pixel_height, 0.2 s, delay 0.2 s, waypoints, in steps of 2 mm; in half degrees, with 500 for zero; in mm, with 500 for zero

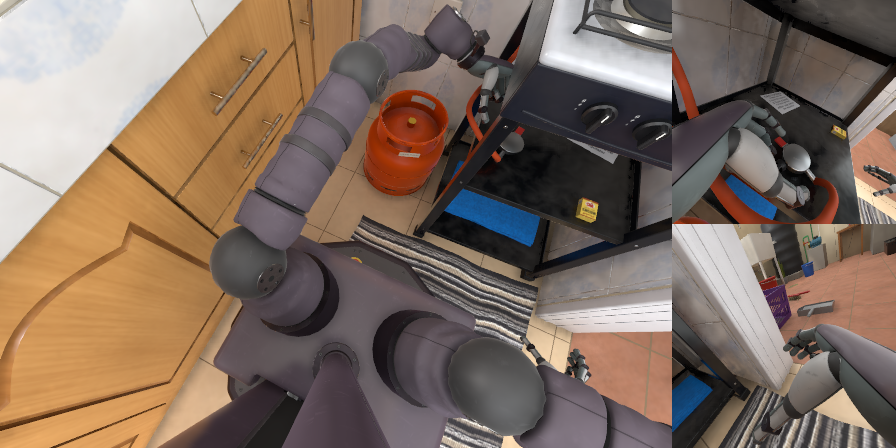R 588 866 -29, 25 55 80, 96 -4 -27, 114, tips 15 -24 137, 21 109 141, 4 109 141, -13 110 136, -28 111 118. L 424 584 529, 26 57 -78, -95 0 -31, 56, tips 15 8 140, 15 -91 141, 7 -35 80, -9 -32 70, -22 -32 63. Camera 1081, 0 93 36, 100 0 0

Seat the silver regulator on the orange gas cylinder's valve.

R549346108500500500500 L507118245500500500501t500500501i500500500m500500500r500500500l500500500
